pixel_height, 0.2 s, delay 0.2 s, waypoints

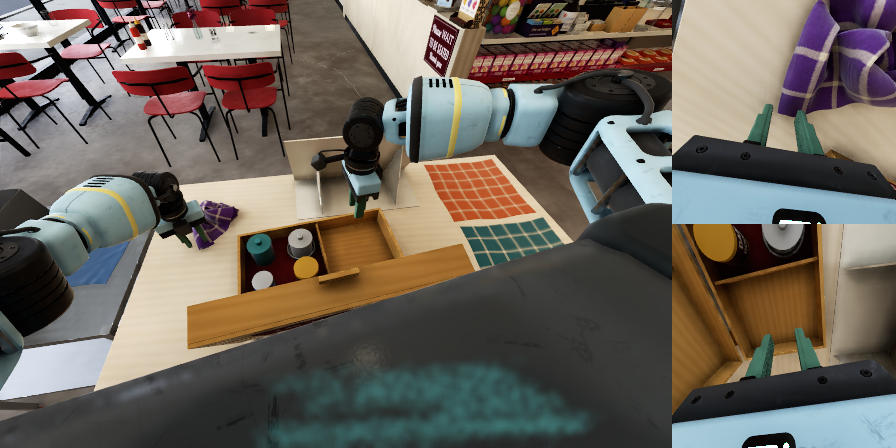R 49 435 397, -1 100 -1, -27 1 96, 30. L -406 586 406, -1 100 0, 85 1 53, 32. Base. Head -17 52. Camera 621, 0 78 62, 100 0 0

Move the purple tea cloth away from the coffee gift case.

R355206186501501499500 L197242020 B500500500 E495499
